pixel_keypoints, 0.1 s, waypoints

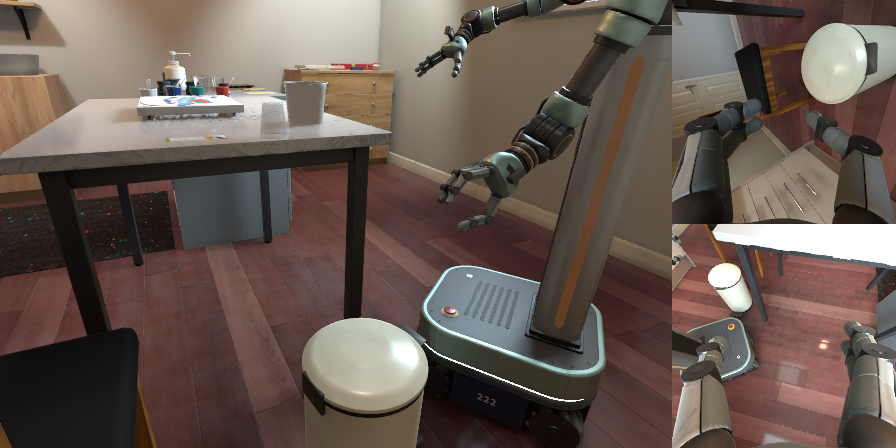R 348 -525 1293, -59 79 -16, -64 -33 69, 126, tips 0 -75 146, 12 74 147, -12 74 147. L 226 -23 701, -78 62 -9, 55 74 38, 49, tips 0 34 145, 12 -32 146, -12 -32 146. Camera 896, 2 -92 -39

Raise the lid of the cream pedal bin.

R616243505616281505581278505 L663434509625512510609469507t500501500i500499500m500499500
